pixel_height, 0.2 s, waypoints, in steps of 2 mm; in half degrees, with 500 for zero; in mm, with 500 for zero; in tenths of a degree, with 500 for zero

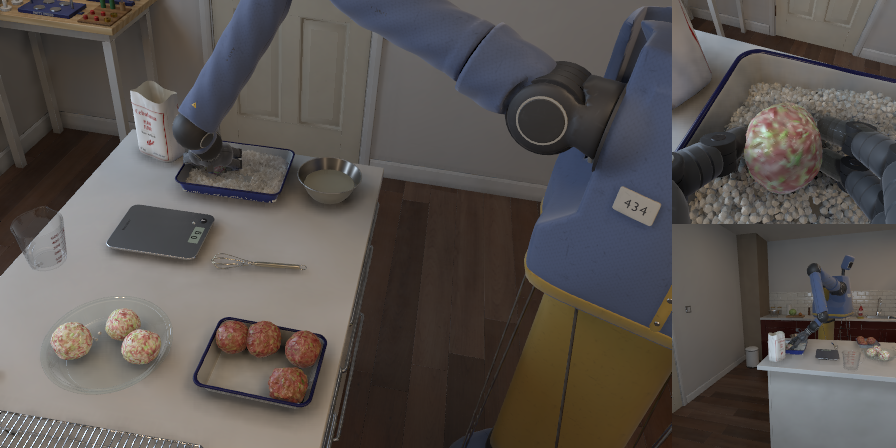R -277 953 1440, -7 67 74, 100 0 10, 54, tips 0 -39 177, 15 37 178, -15 38 178. Base. Camera 1890, 4 62 78, 100 -6 0

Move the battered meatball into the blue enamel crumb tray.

R216159470469505499485t500504499i500497500m500496499 B500500500
